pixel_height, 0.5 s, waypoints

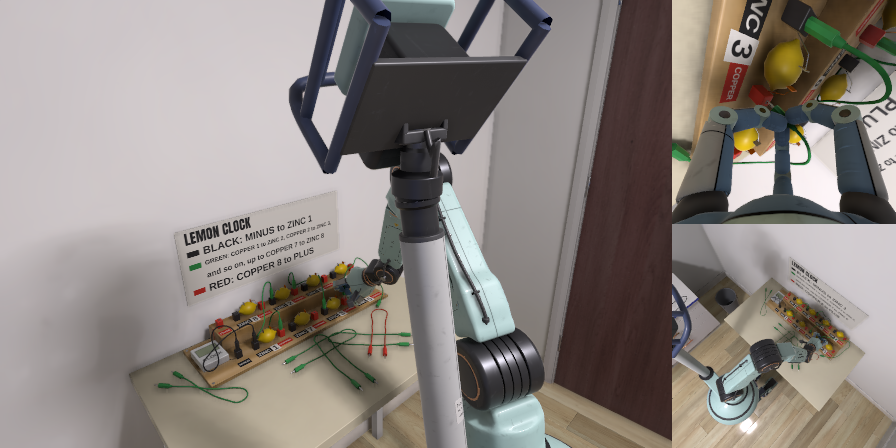R -1 634 1134, -52 60 61, -38 -80 47, 4, tips 0 -5 126, 11 4 133, -12 4 133. Base. Camera 697, -1 34 94, 100 4 0

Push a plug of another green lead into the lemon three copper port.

R343291057500500500496t500500502i486494489m514495489
